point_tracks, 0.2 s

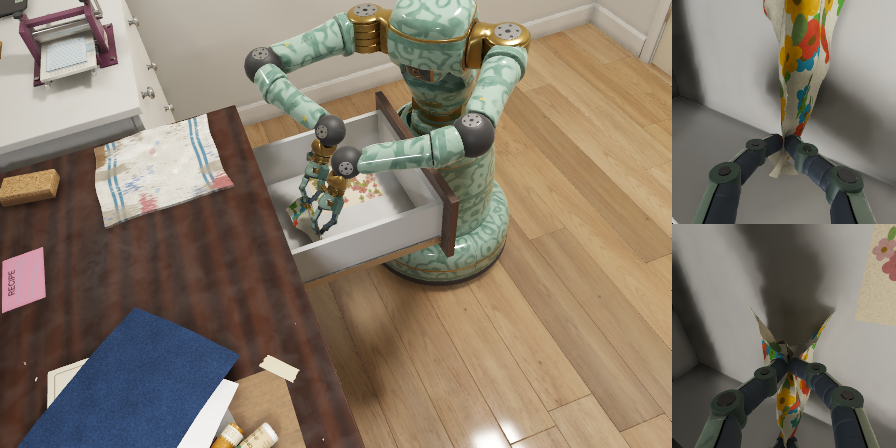R -65 -58 1251, -31 84 45, 86 5 50, 0, tips 0 -3 98, 0 7 98. L -35 13 1184, -33 80 50, 87 5 50, 0, tips 0 5 98, 0 -5 98. Camera 1528, -10 -65 -76
0: (322.2, 151.3, 1.197)
1: (302.8, 197.7, 1.246)
2: (310.5, 198.3, 1.256)
3: (0.000, -0.003, 0.098)
4: (0.000, 0.007, 0.098)
10: (337.7, 182.9, 1.124)
11: (323.2, 229.2, 1.189)
12: (315.1, 228.8, 1.179)
13: (0.000, 0.005, 0.098)
14: (0.000, -0.005, 0.098)

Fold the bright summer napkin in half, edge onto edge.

0: (331.5, 154.9, 1.213)
1: (307.1, 199.6, 1.254)
2: (314.4, 200.9, 1.266)
3: (0.000, 0.006, 0.094)
4: (0.000, -0.006, 0.093)
10: (347.2, 186.3, 1.140)
11: (326.9, 231.6, 1.198)
12: (319.3, 230.5, 1.187)
13: (0.000, -0.004, 0.094)
14: (0.000, 0.008, 0.093)
